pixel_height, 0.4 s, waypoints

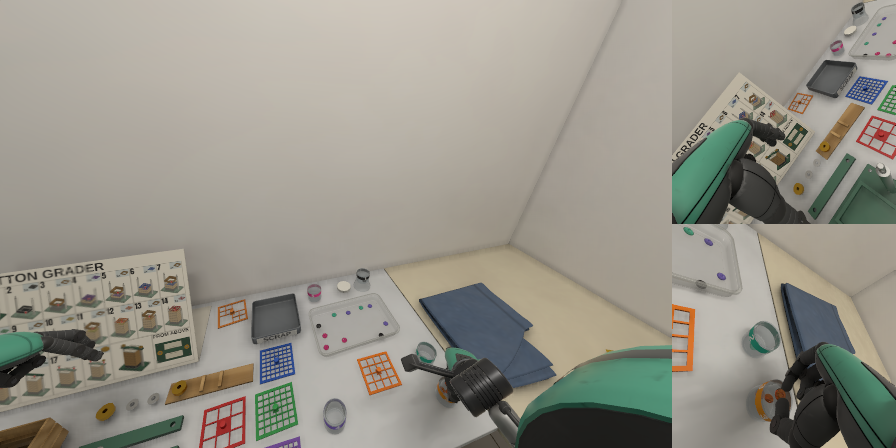R 272 565 268, 12 99 -5, 39 0 92, 2, tips 18 34 106, 19 58 108, 6 44 67, -10 42 59, -21 40 54. L -396 365 156, -1 100 1, -11 1 -99, 96, tips 15 12 123, 24 -105 124, 6 -106 125, -10 -40 66, -22 -39 60. Base. Camera 616, 1 48 87, 100 -2 0

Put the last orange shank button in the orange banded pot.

R450385050500500500501t500499500m500500500r500499500l500500500 L044394251t500500500i499500500r500500500l501500500 B500500500
